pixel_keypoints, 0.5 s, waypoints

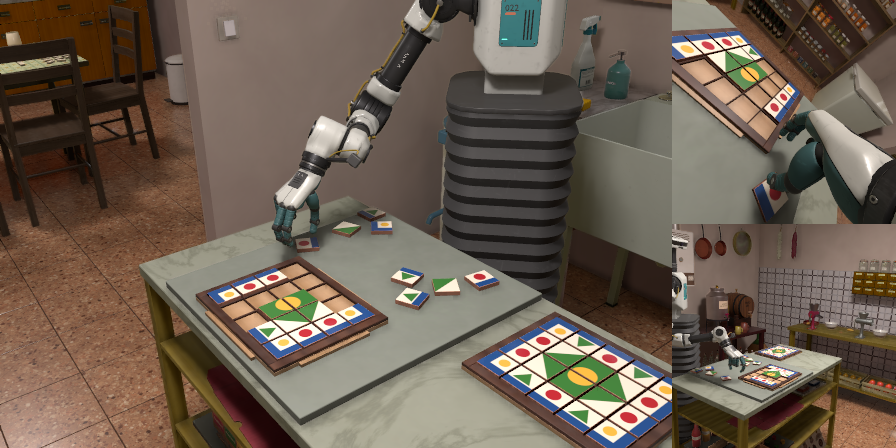R -78 23 1468, 3 90 44, -71 33 -62, 60, tips 15 9 124, 24 84 125, 6 84 125, -10 40 66, -22 39 59. Base. Camera 751, -3 -89 -45

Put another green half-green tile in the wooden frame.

R504414579516476579495495573t500500500i500501500m500500500l500500500 B500500500
